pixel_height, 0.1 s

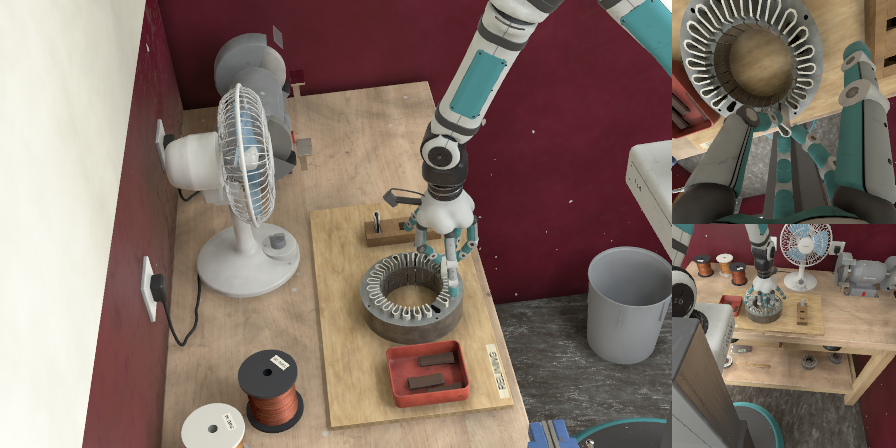R 100 1168 1215, 0 100 0, 94 0 35, 17, tips 0 -17 146, 96 -31 142, 9 13 147, -10 13 147, -89 -29 145. Camera 1288, -6 66 75, 100 9 0

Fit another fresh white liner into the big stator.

R445255115500500500485t500507497i500500500m494496497r506495496l500500500
